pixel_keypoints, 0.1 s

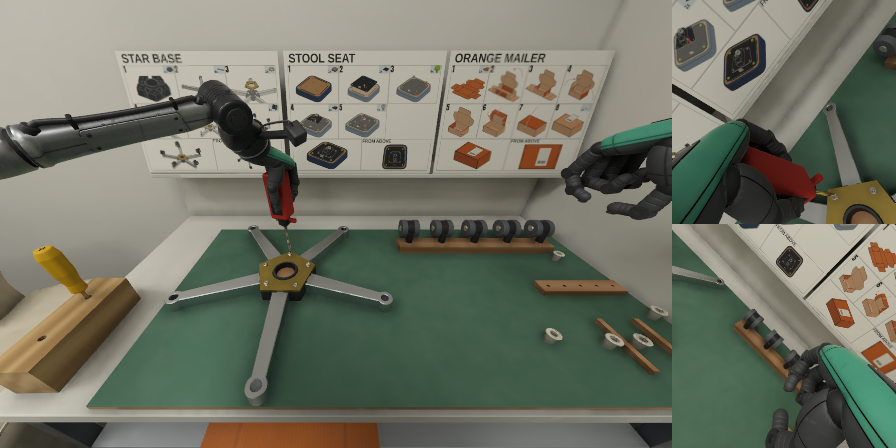R 359 -20 310, 0 84 54, -21 -53 82, 11, tips 17 29 107, 18 65 107, 6 44 74, -10 40 66, -22 39 60. L -116 -51 503, -5 83 55, -33 51 -79, 36, tips 15 -21 124, 21 -71 125, 4 -72 125, -12 -71 121, -28 -69 109. Base. Head 0 20. Camera 435, 0 -84 -54

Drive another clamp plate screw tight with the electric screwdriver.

R822334506770486498741468510t500499500i500500500m500500500l501501500 L444391514443477524452465499t505457483i500525492m501512496r500509498l500500500 B500500500
